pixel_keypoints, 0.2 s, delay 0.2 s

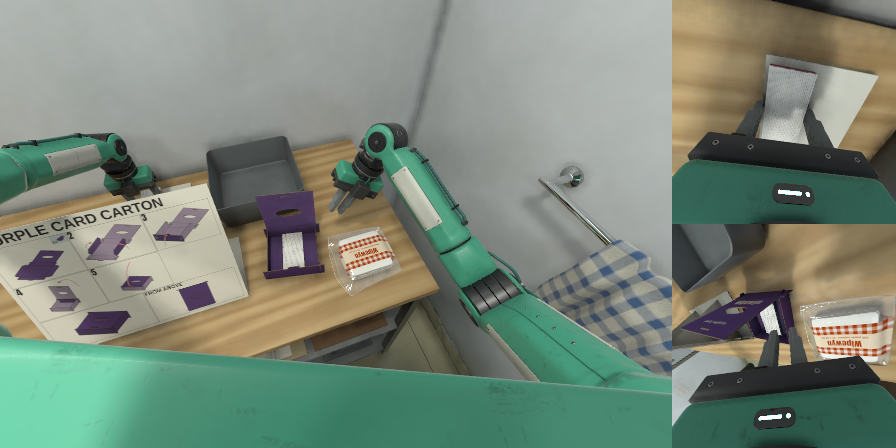R 3 -42 716, -49 62 61, 86 21 46, 16. L -571 -66 872, 0 58 82, 95 -26 18, 59. Base. Camera 696, 0 -59 -81

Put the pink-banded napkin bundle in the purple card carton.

R526422500 L290423497325462496302469499 B500500500
